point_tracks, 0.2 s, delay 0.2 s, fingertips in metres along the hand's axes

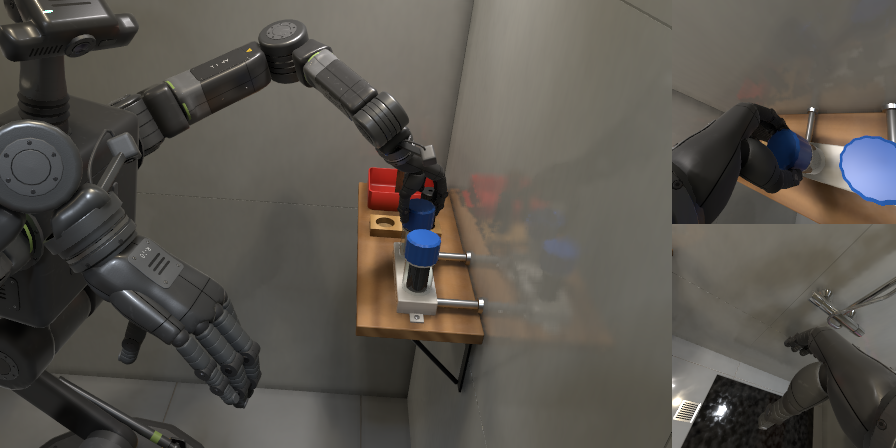R -138 130 568, -6 85 52, 98 15 -14, 96, tips 15 -12 123, 21 106 124, 4 106 125, -13 107 122, -28 104 102. L 155 -23 1142, -6 85 52, -82 25 -51, 52, tips 16 -13 124, 23 -80 125, 6 -79 125, -9 -40 61, -20 -39 55. Base. Camera 688, 6 -85 -52
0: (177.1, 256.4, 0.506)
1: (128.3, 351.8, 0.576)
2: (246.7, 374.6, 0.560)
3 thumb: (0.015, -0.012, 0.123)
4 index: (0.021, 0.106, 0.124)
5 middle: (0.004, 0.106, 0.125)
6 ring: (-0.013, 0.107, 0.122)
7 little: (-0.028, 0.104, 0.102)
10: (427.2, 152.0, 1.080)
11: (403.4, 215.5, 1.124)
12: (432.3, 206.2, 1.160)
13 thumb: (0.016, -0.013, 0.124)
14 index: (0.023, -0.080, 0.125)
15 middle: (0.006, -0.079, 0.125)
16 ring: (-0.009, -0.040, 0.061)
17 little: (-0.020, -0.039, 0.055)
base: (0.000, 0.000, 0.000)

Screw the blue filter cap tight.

0: (178.1, 256.0, 0.507)
1: (129.2, 351.4, 0.577)
2: (247.5, 374.2, 0.561)
10: (427.1, 152.5, 1.081)
11: (402.7, 208.3, 1.149)
12: (433.3, 214.0, 1.138)
13 thumb: (0.016, -0.024, 0.123)
14 index: (0.023, -0.075, 0.125)
15 middle: (0.006, -0.073, 0.124)
16 ring: (-0.009, -0.041, 0.057)
17 little: (-0.021, -0.040, 0.052)
